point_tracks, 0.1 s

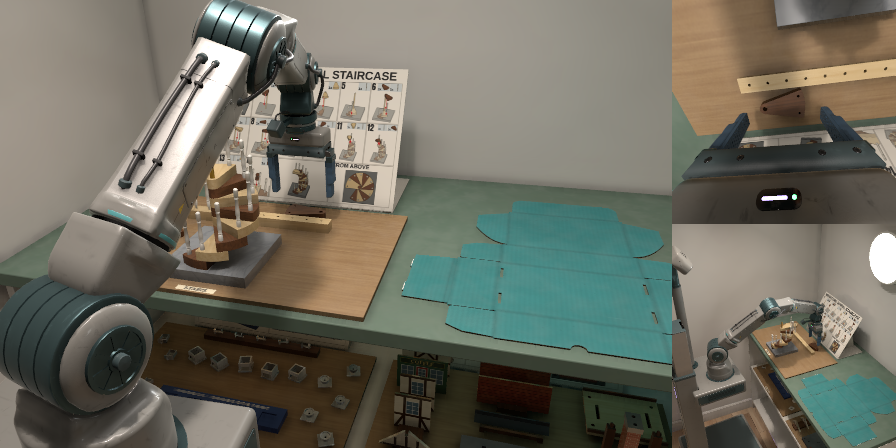R -66 -72 1140, 3 90 43, -95 -11 30, 103. Camera 511, -3 -90 -44
0: (298.2, 127.7, 1.088)
1: (331.3, 189.7, 1.122)
2: (273.2, 183.9, 1.159)

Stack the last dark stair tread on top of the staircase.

0: (300.2, 138.2, 1.099)
1: (333.5, 198.7, 1.134)
2: (275.0, 193.7, 1.167)
